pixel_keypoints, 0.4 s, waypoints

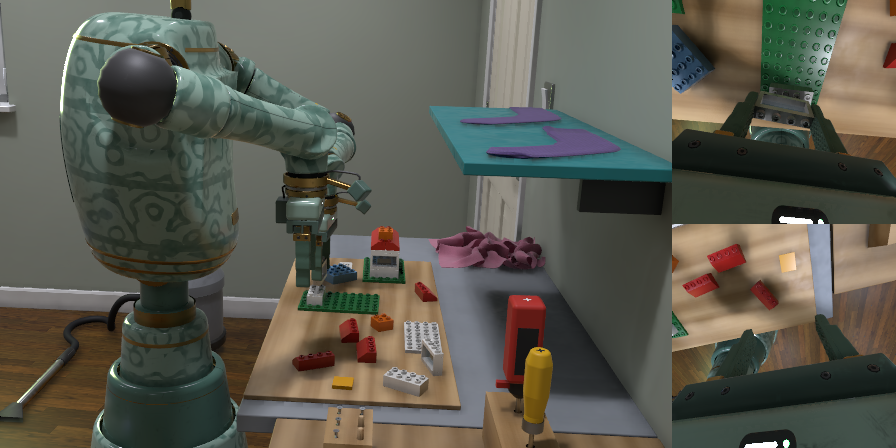R -46 72 1155, -1 97 25, -6 25 -97, 75. L -31 90 1513, -1 96 27, -19 26 -95, 63. Base. Camera 551, 2 -97 -25

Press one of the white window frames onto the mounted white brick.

R470454500 L476484494473579497478560492 B500500500
